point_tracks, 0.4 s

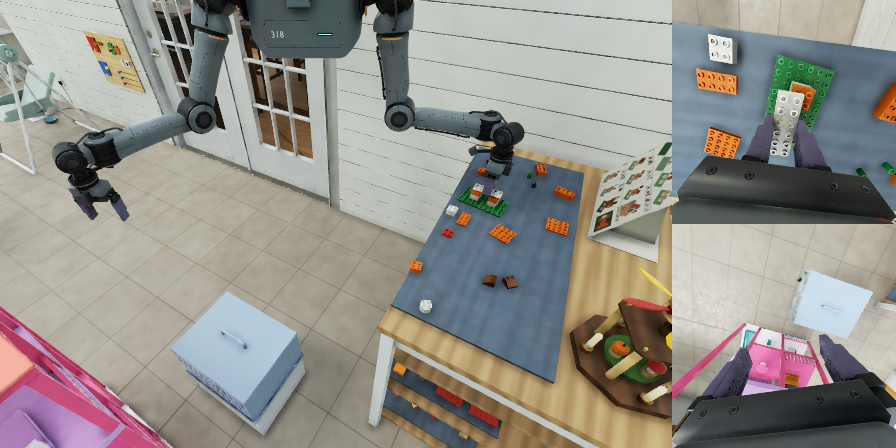R -708 -28 1045, 2 72 70, 100 4 -7, 94. L 541 -126 1189, 3 72 70, 58 -58 57, 31. Base. Camera 1698, -2 -72 -70
0: (86.8, 183.1, 0.962)
1: (90.4, 213.3, 1.050)
2: (125.1, 214.6, 1.041)
10: (498.5, 158.5, 1.105)
11: (490.1, 183.6, 1.204)
12: (485.5, 191.1, 1.174)
base: (0.000, 0.000, 0.000)

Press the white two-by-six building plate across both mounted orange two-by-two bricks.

0: (86.8, 183.1, 0.962)
1: (90.3, 213.3, 1.050)
2: (125.0, 214.6, 1.041)
10: (498.3, 156.9, 1.119)
11: (488.8, 184.2, 1.208)
12: (486.7, 186.9, 1.197)
